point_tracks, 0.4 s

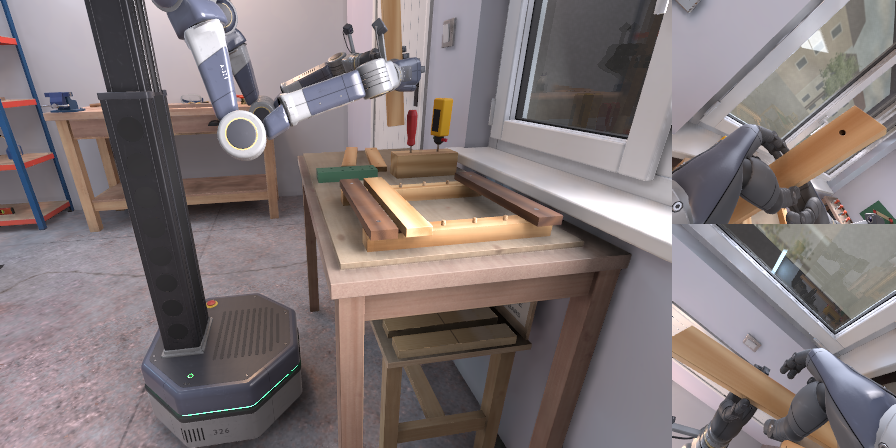R 161 -416 946, -14 -38 91, 98 -15 9, 68, tips 15 5 125, 23 88 126, 6 88 125, -10 41 66, -22 39 60. L 155 -467 974, 15 38 -91, -98 15 -10, 43, tips 14 -17 125, 23 -75 125, 6 -75 125, -10 -43 56, -22 -42 51. Base. Camera 1065, -2 -92 -39
0: (410.5, 66.2, 0.837)
1: (379.2, 69.1, 0.942)
2: (411.2, 65.6, 0.951)
3: (0.015, 0.005, 0.125)
4: (0.023, 0.088, 0.126)
5: (0.006, 0.088, 0.125)
6: (-0.010, 0.041, 0.066)
7: (-0.022, 0.039, 0.060)
10: (379.7, 55.4, 1.084)
11: (380.2, 54.4, 0.971)
12: (402.3, 52.1, 0.978)
13: (0.014, -0.017, 0.125)
14: (0.023, -0.075, 0.125)
15: (0.006, -0.075, 0.125)
16: (-0.010, -0.043, 0.056)
17: (-0.022, -0.042, 0.051)
base: (0.000, 0.000, 0.000)

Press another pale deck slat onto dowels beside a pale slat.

0: (410.1, 66.6, 0.842)
1: (379.9, 69.4, 0.948)
2: (410.0, 66.1, 0.956)
3: (0.015, 0.009, 0.125)
4: (0.023, 0.085, 0.126)
5: (0.006, 0.083, 0.125)
7: (-0.022, 0.040, 0.059)
10: (379.6, 55.3, 1.083)
11: (382.7, 54.0, 0.971)
12: (399.6, 52.2, 0.976)
13: (0.016, -0.037, 0.121)
14: (0.023, -0.066, 0.124)
15: (0.006, -0.066, 0.123)
16: (-0.011, -0.042, 0.056)
